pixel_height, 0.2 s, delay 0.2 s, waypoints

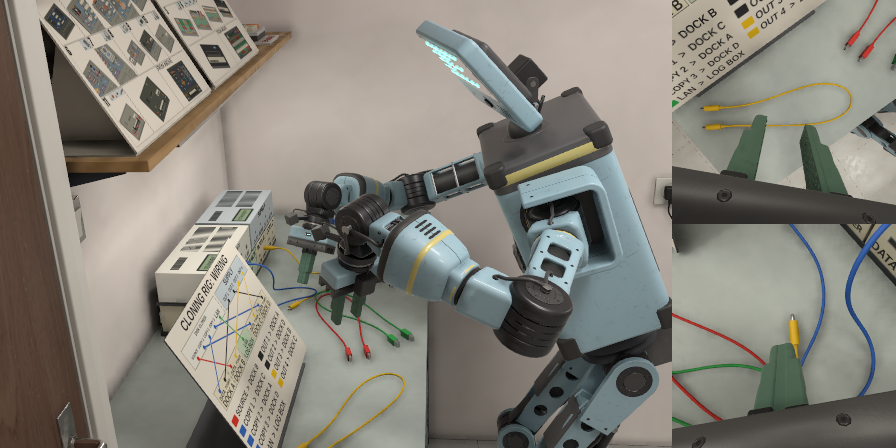R -120 832 1725, -27 87 -42, -84 0 54, 0. L -14 676 1253, -17 96 24, 82 0 57, 33. Base. Camera 900, -2 37 93, 100 5 0

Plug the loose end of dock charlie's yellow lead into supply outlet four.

R300286049 L345312224500498500500 B500500500
